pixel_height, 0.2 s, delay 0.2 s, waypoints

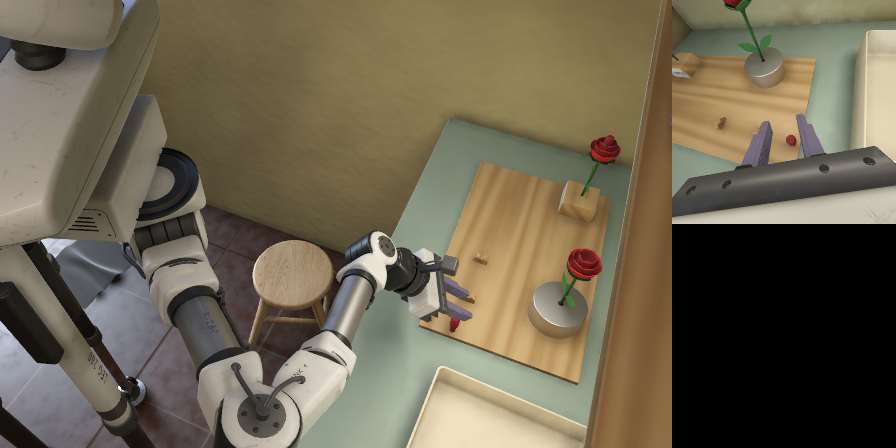R 227 896 537, 76 65 0, -1 0 -100, 35. Base. Camera 998, 0 78 63, 100 0 0

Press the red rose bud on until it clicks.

R458305097500500500500 B500500500
